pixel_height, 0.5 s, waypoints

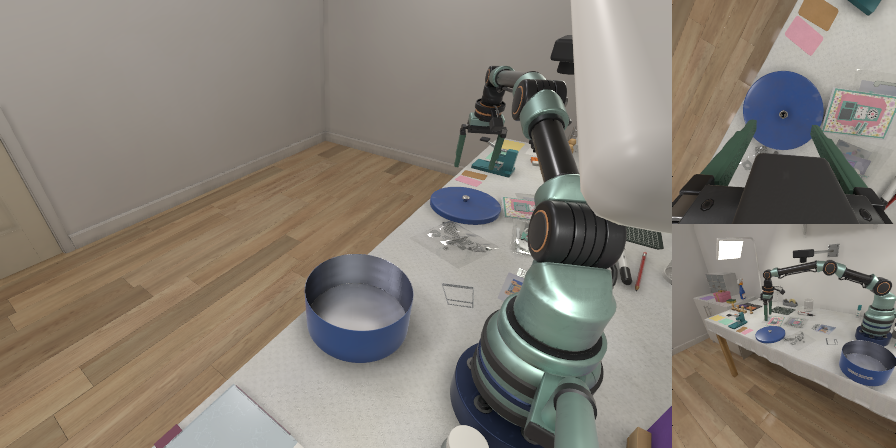R 384 388 890, 2 99 12, 98 0 -20, 80. Camera 526, 0 55 83, 100 0 0

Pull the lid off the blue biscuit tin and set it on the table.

done
